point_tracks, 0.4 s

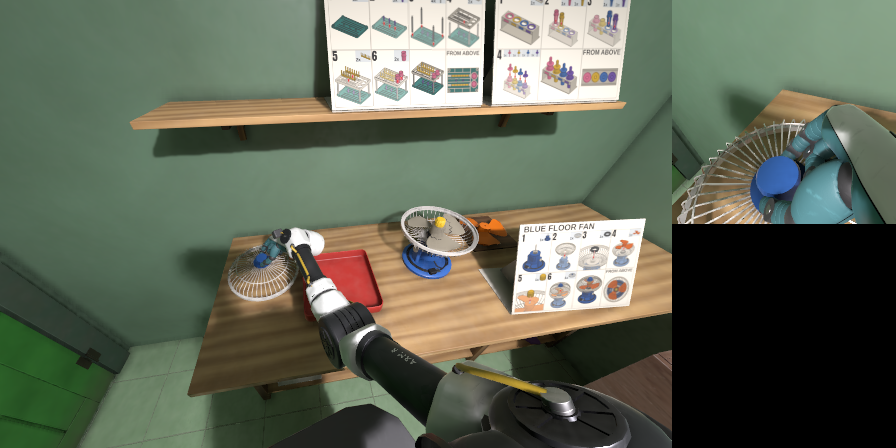R -263 124 800, -68 69 24, -39 -62 69, 20, tips 16 23 124, 14 71 125, 6 45 63, -10 43 56, -22 42 51. Base. Camera 704, 0 -77 -63
0: (282.5, 234.9, 0.772)
1: (262.3, 261.8, 0.786)
2: (260.5, 253.8, 0.814)
3: (0.016, 0.023, 0.124)
4: (0.014, 0.071, 0.125)
5: (0.006, 0.045, 0.063)
6: (-0.010, 0.043, 0.056)
7: (-0.022, 0.042, 0.051)
base: (0.000, 0.000, 0.000)

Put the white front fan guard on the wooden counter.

0: (283.7, 242.2, 0.795)
1: (263.8, 266.8, 0.814)
2: (262.6, 261.9, 0.831)
3: (0.019, 0.054, 0.113)
4: (0.019, 0.041, 0.114)
6: (-0.011, 0.044, 0.055)
